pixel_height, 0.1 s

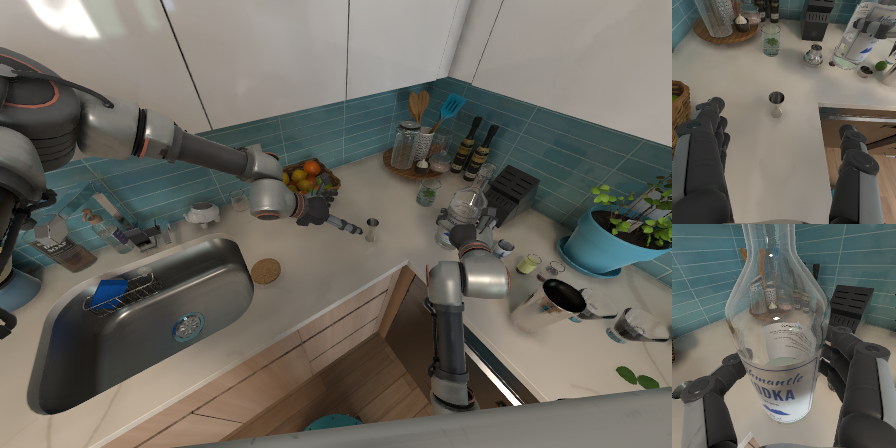R 349 445 452, 26 20 95, 96 0 -26, 73, tips 0 -46 144, 23 42 146, 0 44 146, -23 43 146. L 20 461 475, 71 57 42, 51 0 -86, 126, tips 0 76 145, 23 -74 147, 0 -74 147, -23 -74 147. Base. Camera 675, 0 73 69, 100 0 0

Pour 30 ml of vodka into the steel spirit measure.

R462214231500500500485t500535493i500481497m500479497r500479497 L342213214500500500500t500500500i500500500m500500500r500500500 B500500500
